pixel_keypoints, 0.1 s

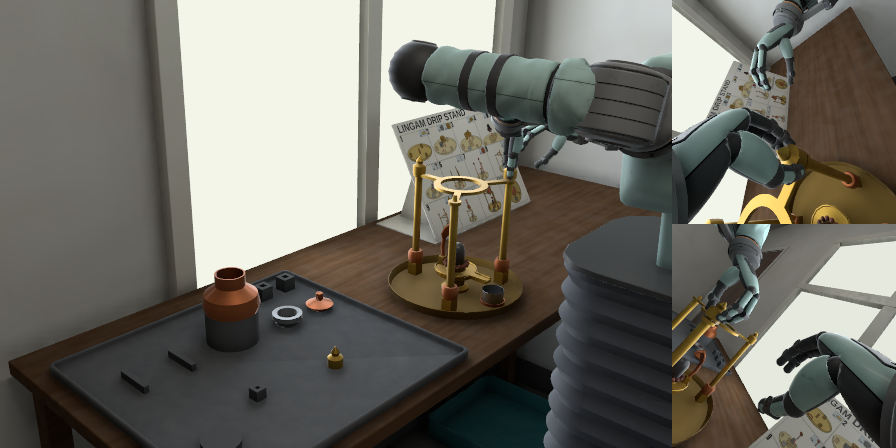R 423 -150 1661, -67 74 6, -71 -63 -31, 44, tips 12 11 105, 20 68 106, 6 67 105. L 346 -107 1523, -1 94 35, -18 34 -92, 20, tips 13 -22 105, 20 -55 105, 6 -54 105. Base. Camera 698, 0 -93 -36

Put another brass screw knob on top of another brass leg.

R730334500t500500500i500500500 L677330500669423500674414501t499501500i500499500m500498500 B500500500
